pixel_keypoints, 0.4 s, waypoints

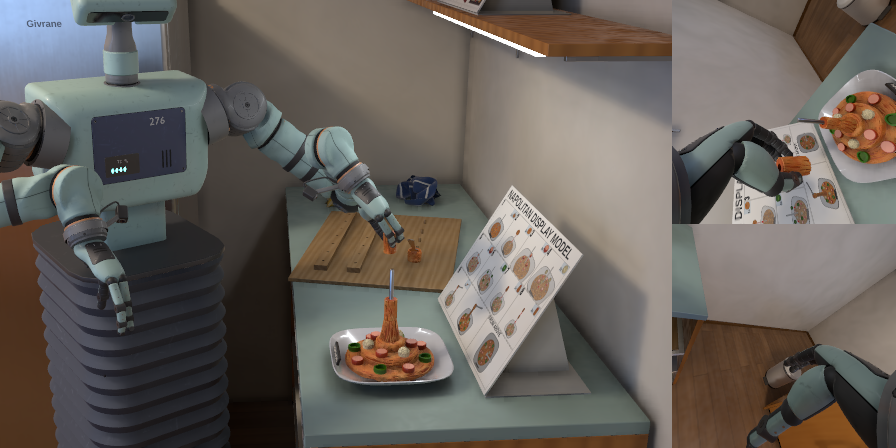R -339 138 1271, -1 95 32, 59 26 -76, 81, tips 13 -10 103, 18 89 104, 3 90 105. L 98 27 1557, 40 76 51, -51 -28 81, 18, tips 13 -24 104, 17 -55 105, 3 -54 105. Base. Camera 752, 0 -95 -32

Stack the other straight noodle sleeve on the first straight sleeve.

R272523500266617500292650500t500500500i500500500 L527452457551530450558535456t500495499i500504499m500501500 B500500500
